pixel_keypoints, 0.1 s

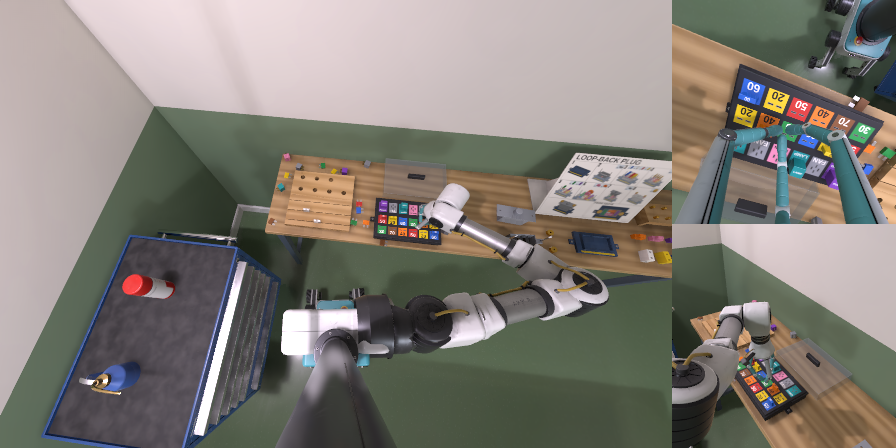R 365 -4 1069, -1 26 97, -96 -26 6, 6, tips 0 -9 200, 7 5 200, -9 2 200. Base. Camera 1084, -1 -36 -93

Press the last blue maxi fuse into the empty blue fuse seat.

R594483490584496491581495491t500500500i500499500m502503500 B500500500
